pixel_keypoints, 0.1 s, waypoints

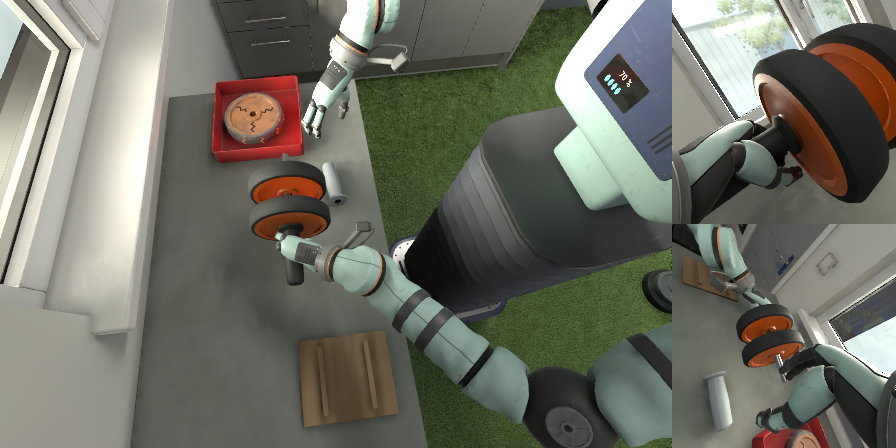R -13 -196 599, -3 38 93, -74 62 -27, 54, tips 13 6 105, 18 72 106, 4 73 106. L -99 38 625, -39 -3 92, 89 25 38, 0, tips 16 -29 105, 17 -35 76, 4 -25 65. Base. Camera 1521, -1 -38 -92

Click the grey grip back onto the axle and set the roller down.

R494313593510368570479389580t500500500i500500500m500500500 L468537497456528500445524496t500497500i500501498m501498491 B500500500
